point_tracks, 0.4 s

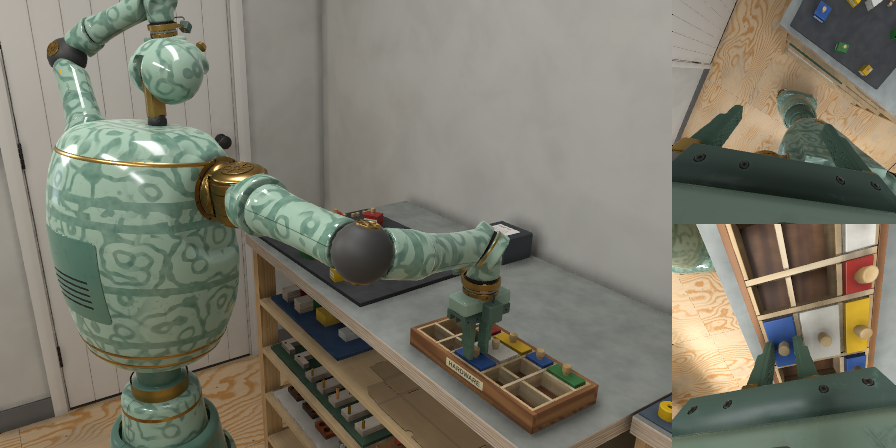R 263 236 1143, 1 94 35, 86 -19 47, 26. L -402 -339 1502, 7 91 41, 78 21 -60, 110. Base. Camera 680, -1 -94 -34
0: (479.2, 291.2, 1.101)
1: (465.4, 351.7, 1.133)
2: (483.7, 344.9, 1.154)
10: (163.4, 35.9, 1.453)
11: (189.1, 88.0, 1.464)
12: (156.8, 84.2, 1.541)
base: (0.000, 0.000, 0.000)

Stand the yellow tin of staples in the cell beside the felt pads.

0: (477.5, 271.9, 1.108)
1: (463.3, 332.7, 1.139)
2: (482.5, 326.0, 1.162)
10: (163.4, 35.9, 1.453)
11: (189.2, 88.0, 1.464)
12: (156.8, 84.2, 1.541)
